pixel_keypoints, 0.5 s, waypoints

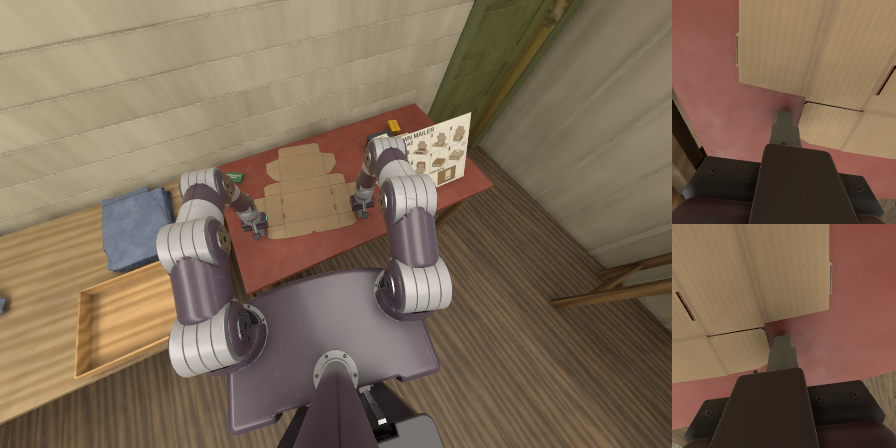R 109 -50 1020, 0 46 89, 98 -19 10, 0. L -323 37 977, 0 47 88, 98 -19 10, 0. Base. Camera 906, 0 -46 -89

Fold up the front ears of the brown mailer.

R526462509521485508525484508 L418493509429511508424513508 B500501499
